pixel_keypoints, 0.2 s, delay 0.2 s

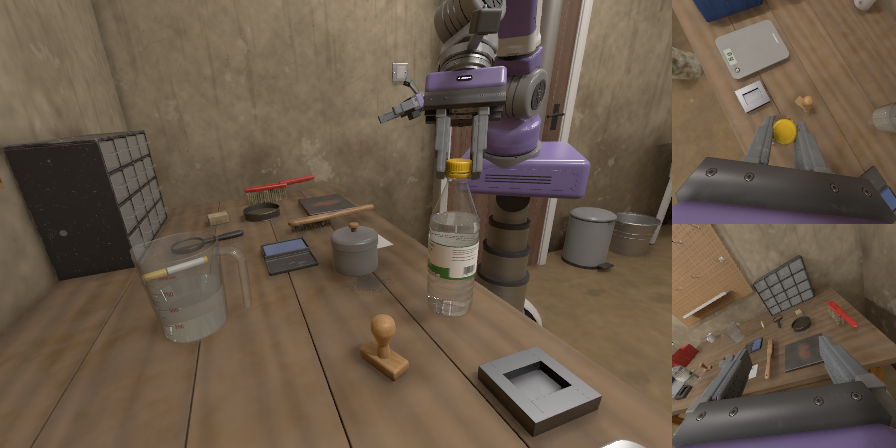R 187 -385 1111, -86 43 -28, -33 -3 94, 94. L 155 -72 400, -13 98 -16, -94 -6 34, 31. Camera 327, -7 -94 -35

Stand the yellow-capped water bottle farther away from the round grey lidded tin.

R578320500 L647309498631438483666438499
